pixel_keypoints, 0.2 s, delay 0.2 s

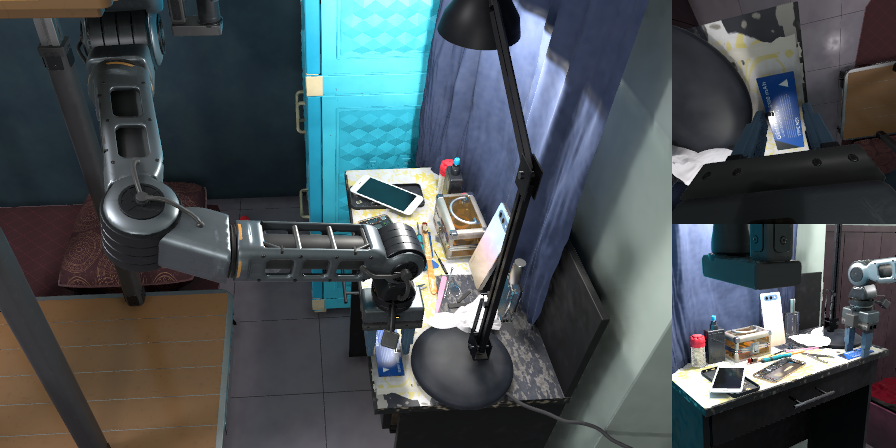R 88 207 1033, -1 73 68, -100 4 -5, 50. Camera 864, 1 -73 -68

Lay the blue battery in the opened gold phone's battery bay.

R555610501568678501532680501
